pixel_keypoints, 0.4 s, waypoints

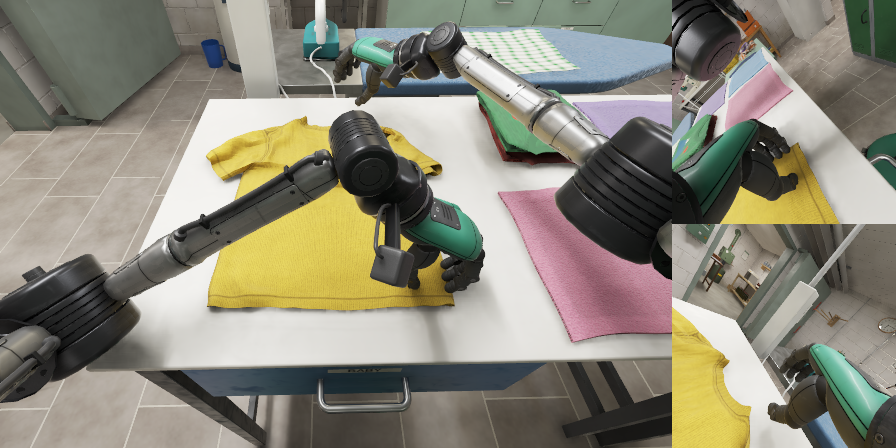R 29 -277 653, -35 30 89, -62 -79 2, 47, tips 15 16 125, 21 78 126, 4 78 126, -13 78 122, -28 80 110. L 126 75 417, 0 65 76, -100 0 0, 31, tips 15 -24 124, 21 -70 125, 4 -70 125, -13 -70 121, -28 -72 109. Base. Head 0 42. Camera 1283, 0 -65 -76

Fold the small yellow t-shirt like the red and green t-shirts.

R553216434532310445513273445t500500500i500500500r500500500l500500500 L621496507574585505616585505t500501500i500500500m499499501r500500500l500500500 B500500500
